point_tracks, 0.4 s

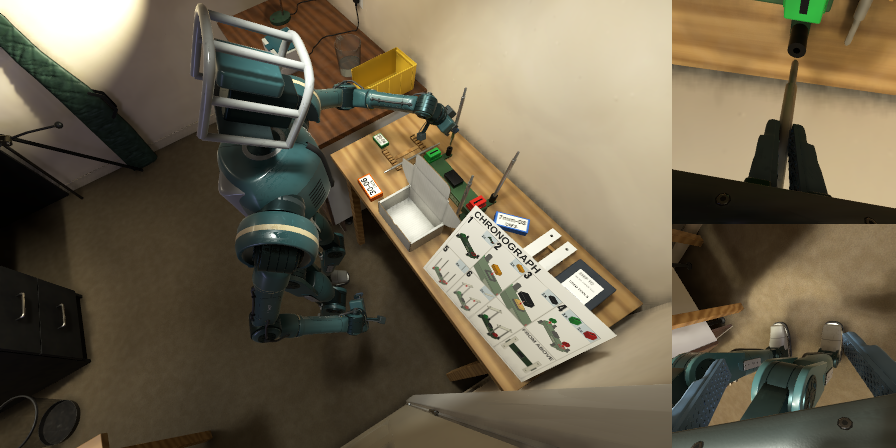R 106 333 1260, 23 3 97, 19 98 -8, 104. L 431 -349 1176, 69 13 71, -35 -80 48, 10. Base. Camera 1896, -13 -47 -87
0: (357.1, 315.7, 1.143)
1: (359.0, 292.4, 1.265)
2: (365.1, 324.0, 1.255)
10: (437.5, 115.5, 1.091)
11: (450.6, 124.7, 1.183)
12: (455.0, 130.1, 1.169)
base: (0.000, 0.000, 0.000)

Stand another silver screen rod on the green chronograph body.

10: (437.0, 117.5, 1.099)
11: (450.8, 127.3, 1.189)
12: (453.7, 131.0, 1.179)
